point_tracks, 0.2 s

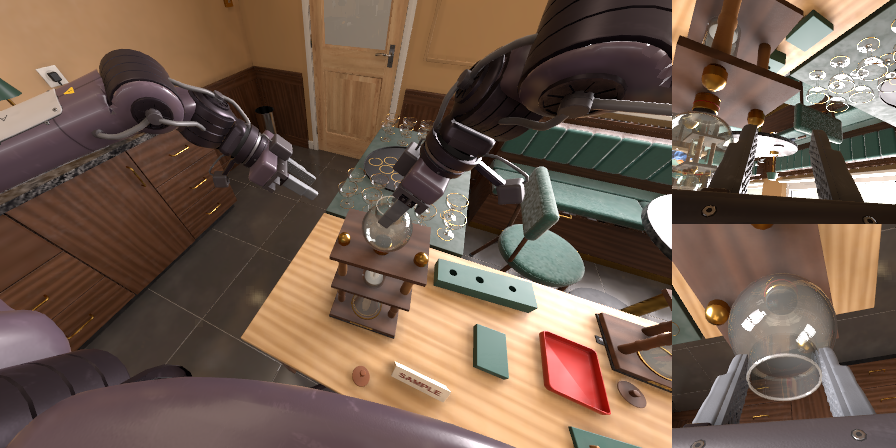R 101 -26 394, -30 48 83, -52 64 -56, 52. L -55 -80 469, 70 38 61, -15 -75 65, 40. Base. Head 11 49. Camera 744, 0 -65 -76
0: (439.0, 159.8, 0.295)
1: (399.7, 196.4, 0.414)
2: (384.3, 221.3, 0.374)
10: (256.6, 151.8, 0.396)
11: (307.7, 176.2, 0.488)
12: (309.8, 194.3, 0.449)
base: (0.000, 0.000, 0.000)
head: (0.195, 0.854)

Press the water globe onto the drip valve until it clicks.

0: (440.6, 156.2, 0.290)
1: (399.9, 196.1, 0.407)
2: (386.6, 217.7, 0.372)
10: (256.3, 151.7, 0.395)
11: (307.5, 176.1, 0.487)
12: (309.7, 194.3, 0.448)
